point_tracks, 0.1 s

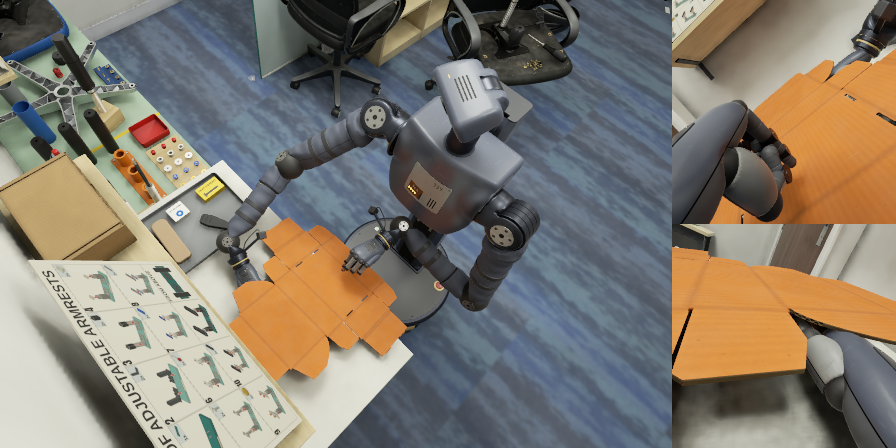R -217 238 1328, 36 68 64, 33 55 -77, 30, tips 56 104 74, 27 143 97, 4 154 102, -18 145 97, -40 123 85. L 30 143 1320, -56 68 47, 56 -10 82, 0, tips 21 -44 80, 17 -48 125, 6 -43 75, -10 -40 66, -22 -39 60. Base. Camera 2015, 7 -45 -89
0: (248.9, 274.7, 1.251)
1: (265.9, 291.8, 1.347)
2: (269.0, 302.4, 1.309)
3: (0.056, 0.104, 0.074)
4: (0.027, 0.143, 0.097)
5: (0.004, 0.154, 0.102)
6: (-0.018, 0.145, 0.097)
7: (-0.040, 0.123, 0.085)
10: (366.8, 242.9, 1.264)
11: (346.0, 266.9, 1.328)
12: (342.6, 268.1, 1.312)
13: (0.021, -0.044, 0.080)
14: (0.017, -0.048, 0.125)
15: (0.006, -0.043, 0.075)
16: (-0.010, -0.040, 0.066)
17: (-0.022, -0.039, 0.060)
base: (0.000, 0.000, 0.000)

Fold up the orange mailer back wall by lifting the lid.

0: (248.8, 274.7, 1.251)
1: (265.9, 291.8, 1.347)
2: (268.9, 302.3, 1.309)
3: (0.055, 0.104, 0.074)
5: (0.005, 0.154, 0.102)
10: (353.5, 246.0, 1.257)
11: (332.3, 268.9, 1.323)
12: (328.5, 269.8, 1.307)
13: (0.021, -0.045, 0.080)
16: (-0.010, -0.040, 0.067)
